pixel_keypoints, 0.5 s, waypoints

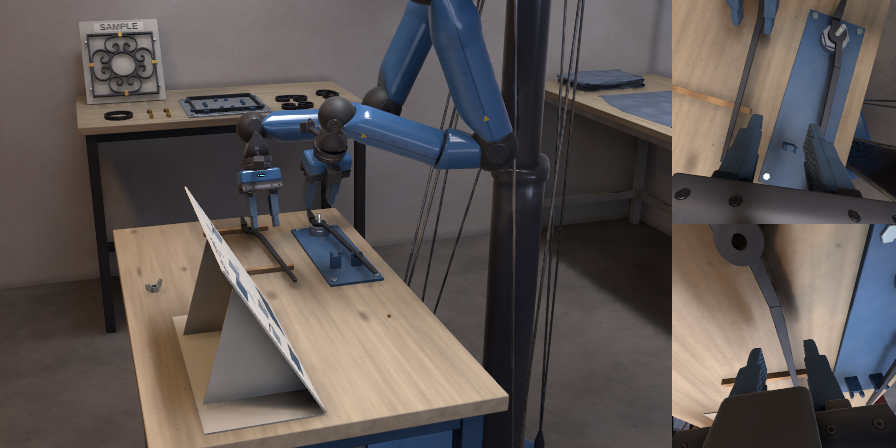R -165 -3 2021, 13 99 -3, 94 -12 31, 40. L -37 -55 1872, -17 71 68, 91 -14 38, 42. Base. Camera 747, 0 -94 -34

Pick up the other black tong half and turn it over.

R423448502419527503441522502 B500500500
